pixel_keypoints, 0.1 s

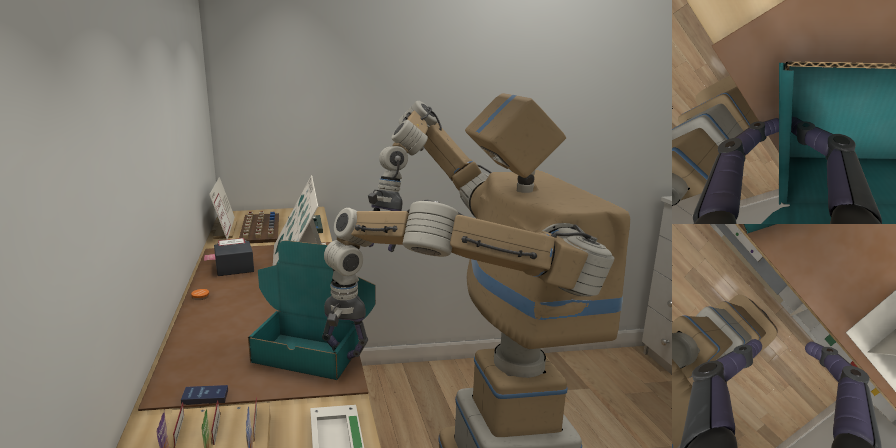R 124 54 1485, -13 99 10, -77 -17 62, 50, tips 0 -34 146, 0 33 147. L 23 296 1236, 3 95 30, -95 -7 30, 3, tips 0 11 144, 0 -9 143. Base. Camera 693, -3 -95 -30

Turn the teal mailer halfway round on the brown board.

R550464500555532498533524502t500500500 L508621499505691497512693501t500477487i500532481 B500500500
